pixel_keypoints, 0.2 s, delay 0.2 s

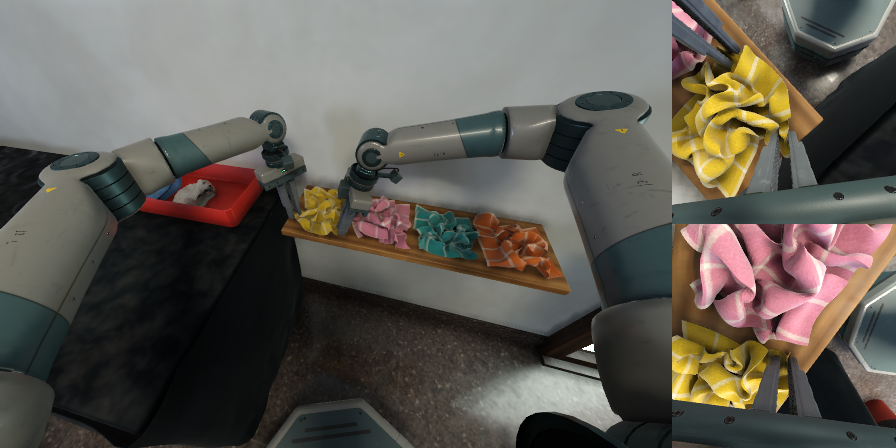R 16 11 697, -25 65 71, 6 75 -66, 13. L -128 -36 743, 14 76 64, -76 49 -42, 14. Base. Head -6 46. Camera 524, 0 -70 -72

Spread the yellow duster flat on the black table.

R517459509504500504505509512 L449430509456484509462478504 B500500500 E500500
